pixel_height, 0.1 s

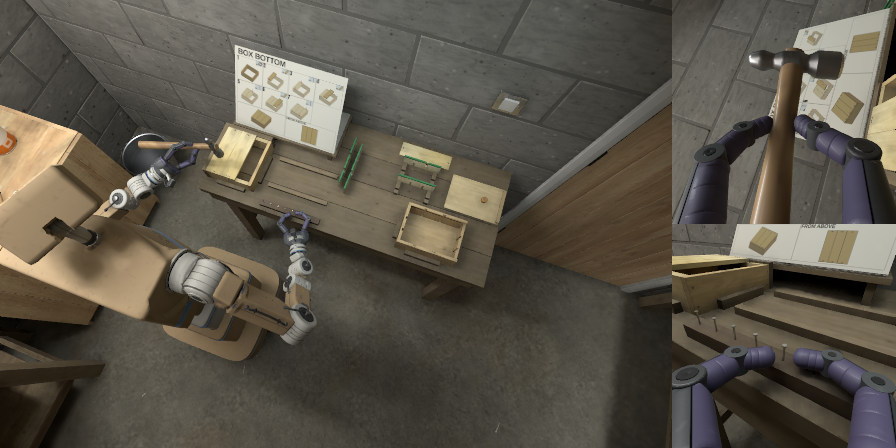R -178 1357 499, -17 14 98, 98 0 17, 14, tips 0 -15 130, 0 15 131. L -509 1165 666, 81 -24 53, 34 94 -8, 16, tips 0 16 145, 0 -16 146. Base. Camera 1385, -1 95 31, 100 1 0

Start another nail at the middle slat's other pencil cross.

R292209028500500500501t500500500i500500500 L192147221500500499485t500473487i500537477 B500500500
